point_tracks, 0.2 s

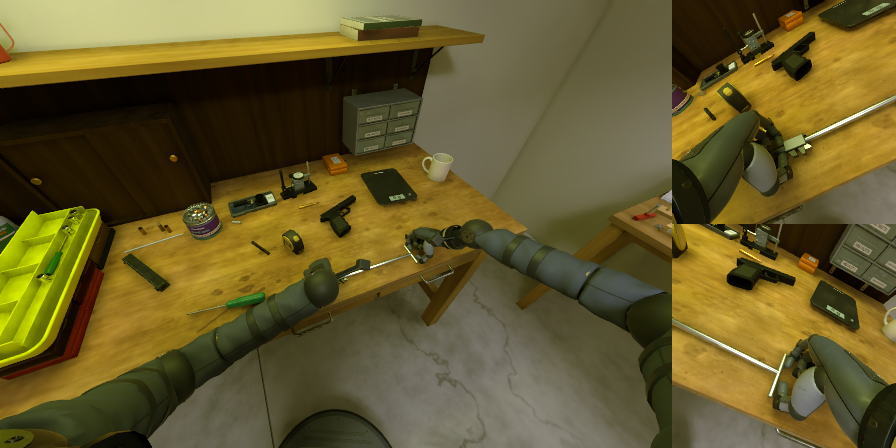R 245 99 765, -23 74 64, -36 -67 65, 11, tips 16 29 106, 17 65 108, 7 44 74, -10 40 66, -22 39 60. L -12 171 697, 22 61 76, 37 67 -65, 0, tips 16 -35 105, 18 -58 107, 6 -44 65, -10 -40 59, -21 -40 54. Head 3 46. Camera 615, 0 -69 -72
0: (429.5, 226.7, 0.689)
1: (414.1, 257.5, 0.755)
2: (408.7, 250.3, 0.775)
3: (0.016, 0.029, 0.106)
4: (0.017, 0.065, 0.108)
5: (0.007, 0.044, 0.074)
6: (-0.010, 0.040, 0.066)
7: (-0.022, 0.039, 0.060)
10: (319.9, 261.5, 0.606)
11: (332.3, 284.5, 0.690)
12: (329.7, 278.7, 0.703)
13: (0.016, -0.035, 0.105)
14: (0.018, -0.058, 0.107)
15: (0.006, -0.044, 0.065)
16: (-0.010, -0.040, 0.059)
17: (-0.021, -0.040, 0.054)
head: (0.054, 0.804)

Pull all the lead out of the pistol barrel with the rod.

0: (422.3, 230.4, 0.689)
1: (407.9, 261.7, 0.753)
2: (401.8, 253.4, 0.775)
3: (0.020, 0.025, 0.109)
4: (0.017, 0.066, 0.108)
5: (0.007, 0.044, 0.073)
6: (-0.010, 0.041, 0.066)
7: (-0.021, 0.040, 0.060)
10: (321.0, 261.4, 0.608)
11: (333.3, 284.4, 0.692)
12: (330.8, 278.8, 0.705)
13: (0.020, -0.050, 0.098)
14: (0.021, -0.043, 0.099)
15: (0.006, -0.044, 0.063)
16: (-0.010, -0.041, 0.058)
17: (-0.021, -0.041, 0.052)
